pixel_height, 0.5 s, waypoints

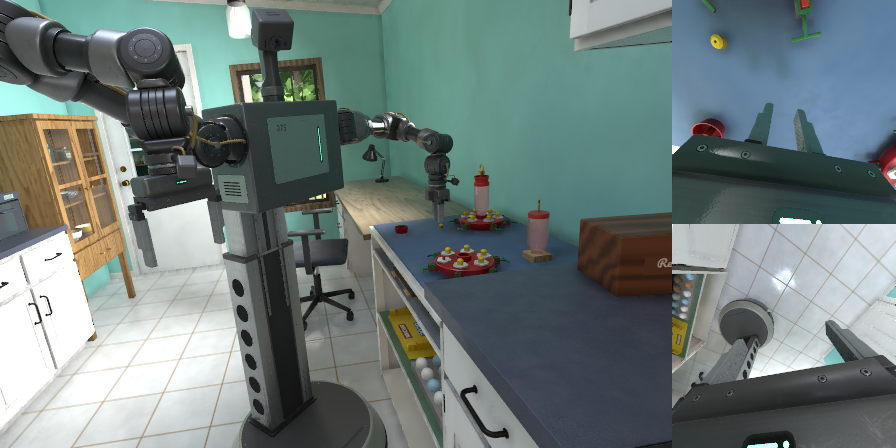R -258 171 596, 0 100 0, -63 0 -77, 110. L 361 397 1458, 0 100 0, 19 0 -98, 30. Base. Camera 481, -2 25 97, 100 10 0

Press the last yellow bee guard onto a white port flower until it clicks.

R186246310 L440214065501496500500 B500500500
